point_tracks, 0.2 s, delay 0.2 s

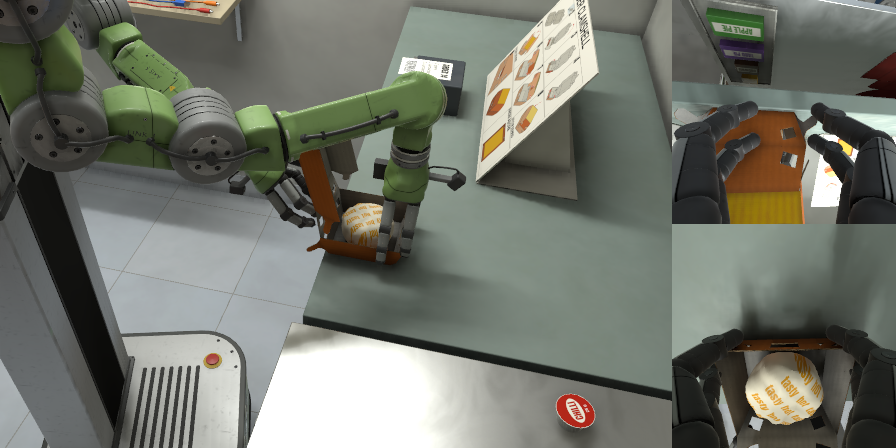R 108 8 1071, -3 73 68, -24 65 -72, 79, tips 18 -46 143, 18 49 146, -18 76 146, -18 -74 147. L -33 -38 1121, 74 54 39, 10 -67 73, 51, tips 18 33 146, 18 -33 146, -18 -33 146, -18 34 146. Base. Camera 1616, 3 -73 -68
0: (406.3, 171.9, 0.990)
1: (403.3, 208.9, 1.107)
2: (393.8, 247.6, 1.036)
3: (0.018, -0.046, 0.143)
4: (0.018, 0.049, 0.146)
5: (-0.018, 0.076, 0.146)
6: (-0.018, -0.074, 0.147)
10: (263.7, 162.7, 1.074)
11: (319.1, 189.3, 1.147)
12: (314.1, 215.1, 1.095)
13: (0.018, 0.033, 0.146)
14: (0.018, -0.033, 0.146)
15: (-0.018, -0.033, 0.146)
16: (-0.018, 0.034, 0.146)
base: (0.000, 0.000, 0.000)

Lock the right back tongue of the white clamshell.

0: (405.9, 173.1, 0.991)
1: (403.0, 210.0, 1.108)
2: (393.4, 248.7, 1.037)
5: (-0.018, 0.061, 0.151)
6: (-0.018, -0.059, 0.152)
10: (272.4, 161.7, 1.106)
11: (326.8, 189.7, 1.174)
12: (319.3, 215.1, 1.122)
14: (0.018, -0.034, 0.146)
